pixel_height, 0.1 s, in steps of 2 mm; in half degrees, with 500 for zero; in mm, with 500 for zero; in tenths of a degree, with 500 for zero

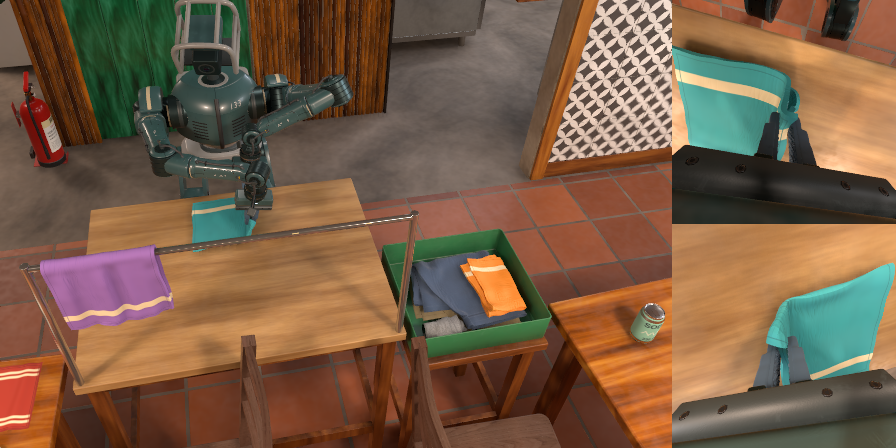R -251 1373 1447, -19 98 9, -96 -17 -21, 11. L -272 1374 1587, -12 98 -16, 97 15 21, 13. Base. Camera 2242, 1 69 72, 100 -1 0

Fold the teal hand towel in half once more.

R243217440502500492495 L241188440501501493494 B500500500
